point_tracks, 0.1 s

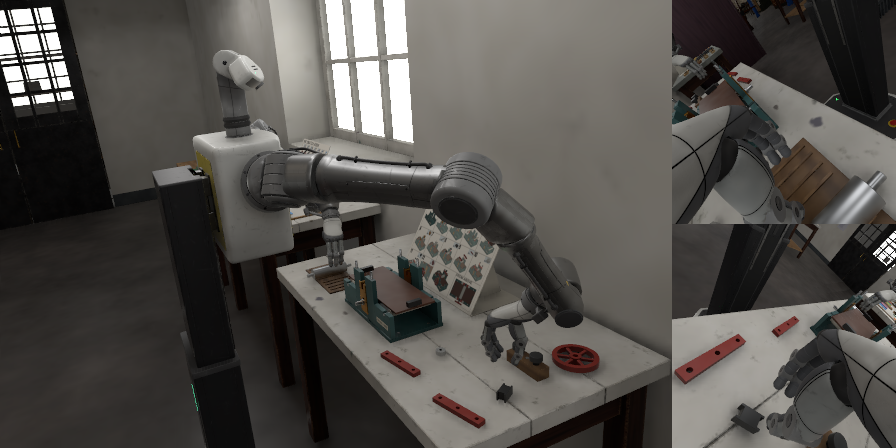R 381 300 1193, 11 95 30, -76 -12 64, 27, tips 15 29 134, 25 72 135, 6 72 135, -11 72 131. L -15 129 1918, 7 95 29, -15 -28 95, 53, tips 13 -16 134, 25 -85 135, 7 -86 135, -11 -86 131. Base. Camera 794, -11 -95 -31
0: (502.9, 308.2, 1.157)
1: (513.9, 358.7, 1.178)
2: (493.7, 352.9, 1.208)
3: (0.015, 0.029, 0.134)
4: (0.025, 0.072, 0.135)
5: (0.006, 0.072, 0.135)
6: (-0.011, 0.072, 0.131)
10: (328.4, 227.0, 1.883)
11: (329.4, 255.0, 1.953)
12: (332.3, 261.9, 1.883)
13: (0.013, -0.016, 0.134)
14: (0.025, -0.085, 0.135)
15: (0.007, -0.086, 0.135)
16: (-0.011, -0.086, 0.131)
base: (0.000, 0.000, 0.000)

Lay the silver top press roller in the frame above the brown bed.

0: (503.1, 308.3, 1.156)
1: (514.1, 358.8, 1.178)
2: (493.8, 353.0, 1.208)
3: (0.015, 0.028, 0.134)
4: (0.025, 0.073, 0.136)
5: (0.005, 0.072, 0.135)
10: (326.4, 227.5, 1.924)
11: (326.7, 255.0, 1.994)
12: (332.9, 261.2, 1.927)
16: (-0.011, -0.087, 0.132)
